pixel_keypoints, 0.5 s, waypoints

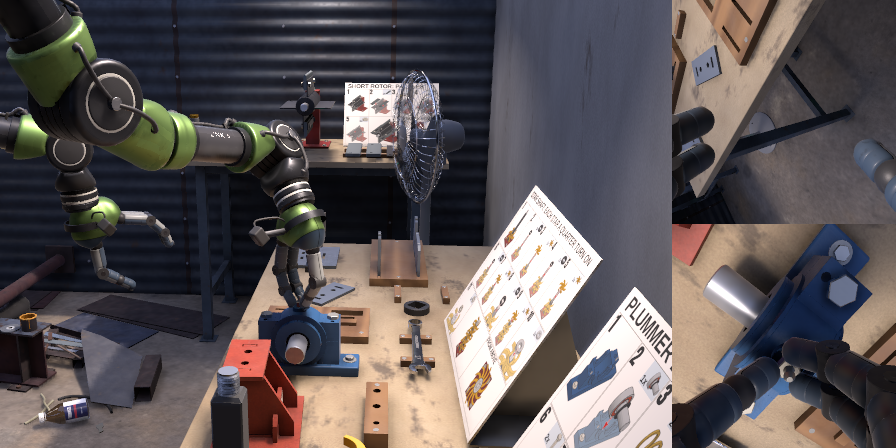R -56 115 1183, -1 96 28, -64 -22 73, 3, tips 0 -11 145, 12 8 146, -12 10 146. L -332 64 1315, 64 60 49, -61 78 -16, 80, tips 0 50 145, 12 -48 146, -12 -48 146. Base. Camera 1350, 0 -96 -27

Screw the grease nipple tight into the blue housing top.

R462501501458613500466607497t500501500i500504502m500500501 L258492500293588500331517501t500500500i500500500m500500500 B500500500
